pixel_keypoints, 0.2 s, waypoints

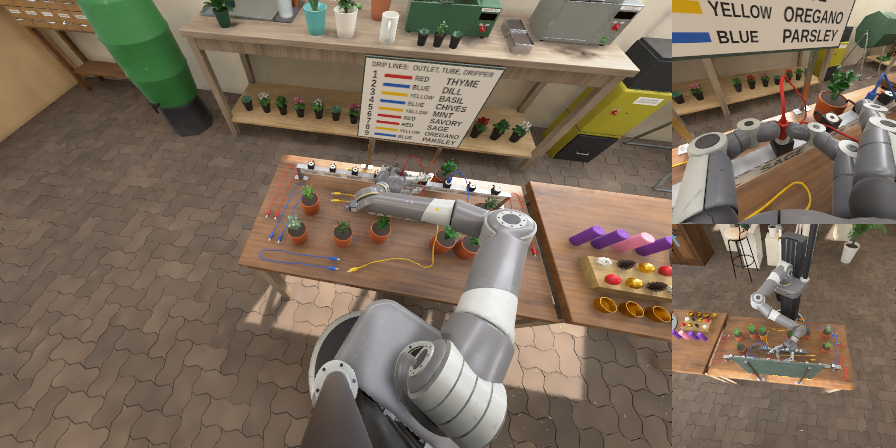R 284 -220 953, 61 -50 62, 77 54 -33, 6, tips 0 -17 158, 30 101 174, 0 12 161, -30 102 173. Base. Head 35 61. Camera 857, 0 -49 -87

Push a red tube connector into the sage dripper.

R552439506564421503566424508t500515492i500497501m500475484r500495503 B500500500
